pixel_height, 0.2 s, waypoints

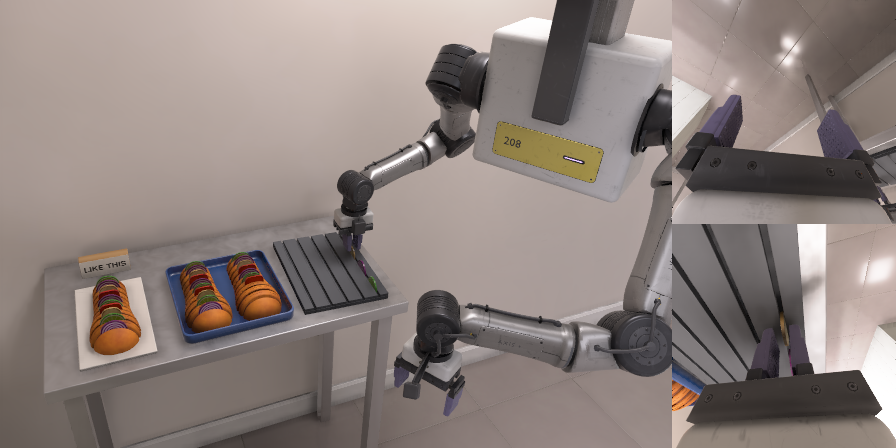R 75 866 1330, 0 100 0, 94 0 34, 17. L 195 811 755, 0 100 0, -79 0 62, 94. Camera 917, 2 52 85, 100 -4 0

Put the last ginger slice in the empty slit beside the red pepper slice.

R351245042500500500497
